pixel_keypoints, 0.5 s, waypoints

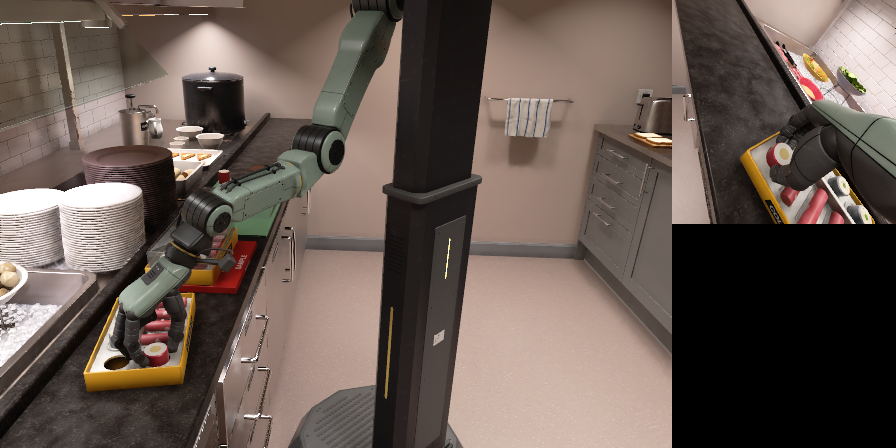R -322 225 948, -2 93 37, -80 21 -56, 35, tips 19 30 149, 31 84 150, 8 84 150, -13 51 69. Base. Camera 1510, 2 -93 -37

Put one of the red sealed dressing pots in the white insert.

R314598500337676502304694498t500498500i500501500m500501500r500500500 B500500500
